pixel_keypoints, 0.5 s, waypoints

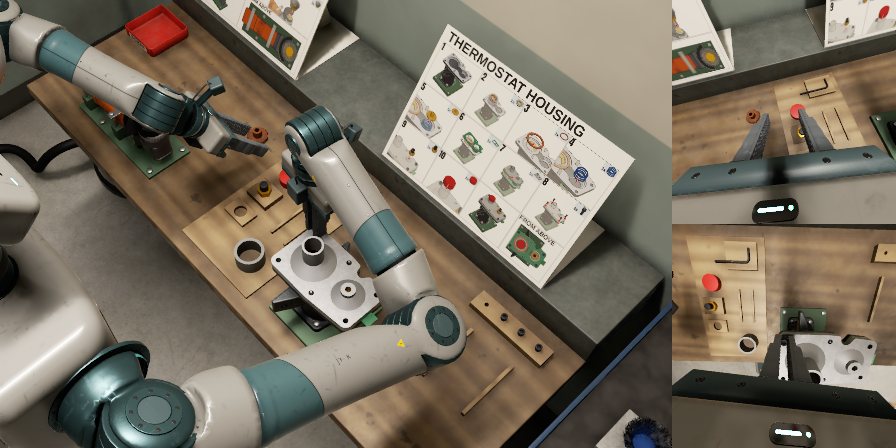R -35 4 1422, -1 54 84, 58 69 -43, 12. L -165 -166 1579, 52 11 85, 58 68 -44, 54. Base. Camera 2234, 0 -54 -84

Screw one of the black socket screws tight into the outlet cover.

R478445500479487504478520496 L377353500426391500406355500 B500500500
